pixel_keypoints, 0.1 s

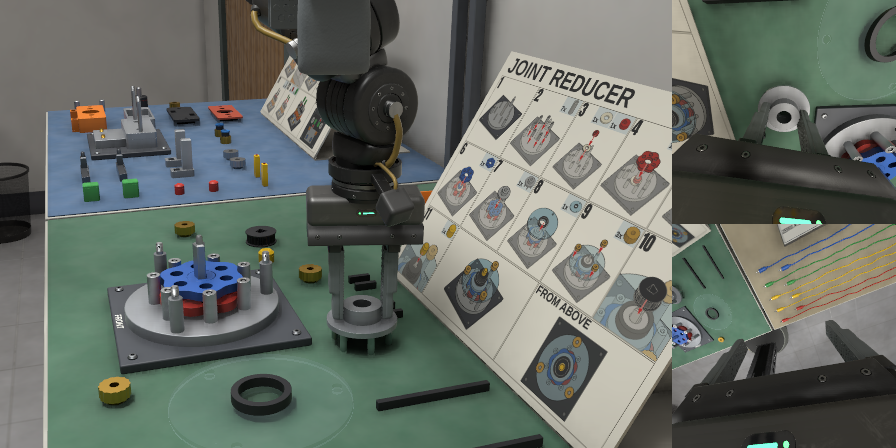R -10 -77 295, -1 94 34, 15 34 -93, 110. L 26 82 821, -1 94 34, -100 1 -6, 38. Base. Camera 398, 1 -94 -34

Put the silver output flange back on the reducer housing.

R471038501 L527442498501612498549611497 B500500500
